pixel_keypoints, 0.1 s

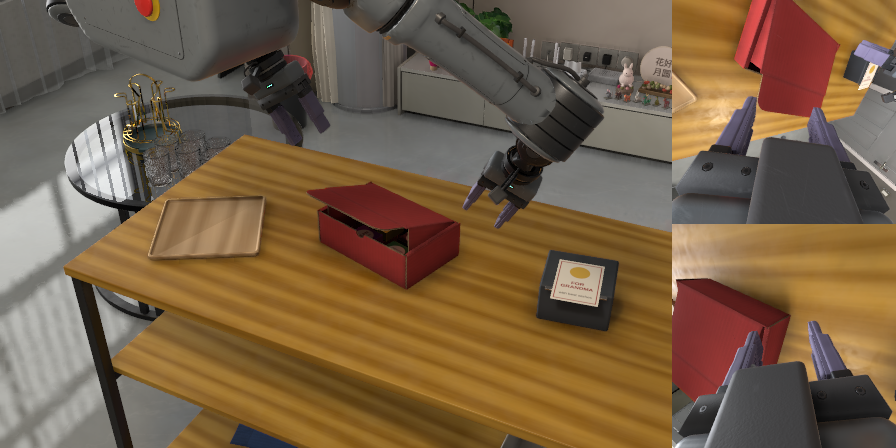R 275 -25 1523, -31 54 78, 86 51 -1, 56. L -52 -172 1530, 51 82 26, 72 -24 -64, 64. Base. Camera 933, -4 -84 -54

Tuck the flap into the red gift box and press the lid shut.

R679423499621456499674504499 L455282480505358481475378479 B500500500
